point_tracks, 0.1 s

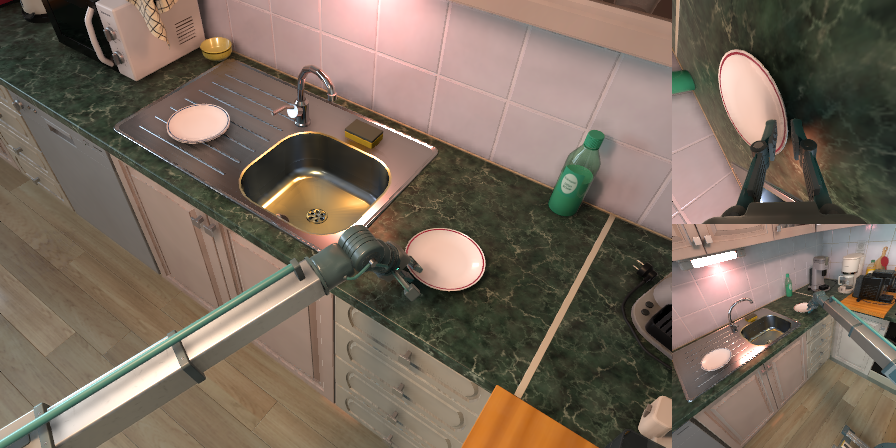R 172 109 1158, 54 27 79, -66 72 21, 18. Base. Camera 959, 0 -67 -74
0: (386.0, 259.3, 1.063)
1: (416.1, 264.7, 1.154)
2: (404.6, 276.4, 1.162)
base: (0.000, 0.000, 0.000)

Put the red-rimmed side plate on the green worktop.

0: (379.7, 253.1, 1.032)
1: (415.8, 254.9, 1.122)
2: (391.0, 279.1, 1.135)
